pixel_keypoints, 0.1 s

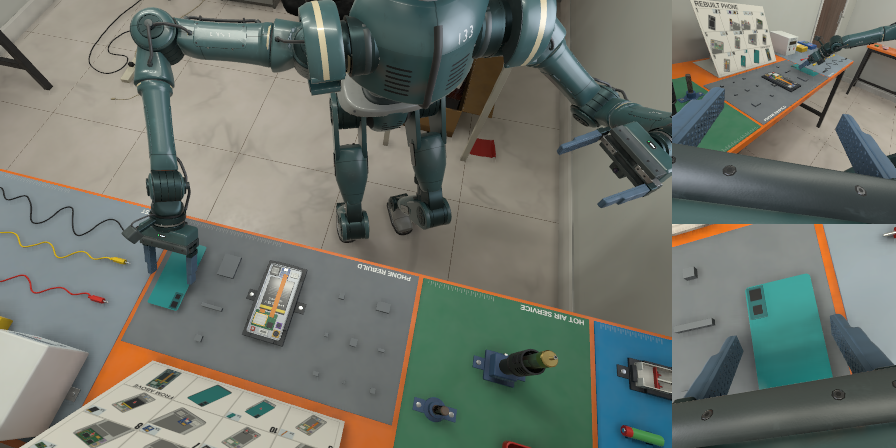R -371 110 805, -15 89 43, -96 -23 14, 87. L 441 -89 629, -94 33 0, -30 -84 45, 110. Base. Camera 797, -2 -44 -90

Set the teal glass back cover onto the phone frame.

R336502514359580513318562513 L810390500 B500500500
